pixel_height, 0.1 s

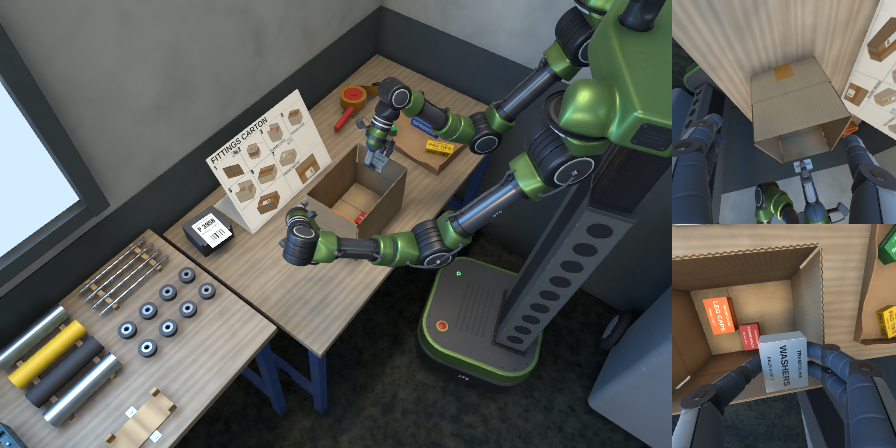R 136 1119 1032, 6 99 9, 62 -11 78, 40, tips 0 -29 145, 12 29 147, -12 29 147. L -39 1117 790, 36 78 52, -58 -25 77, 126, tips 0 75 146, 12 -74 147, -12 -74 146. Base. Camera 1368, 0 82 58, 100 -1 0

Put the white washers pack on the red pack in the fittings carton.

R370185207499498500485t500511497i500491498m500491498 Li500500500m500500500 B500500500
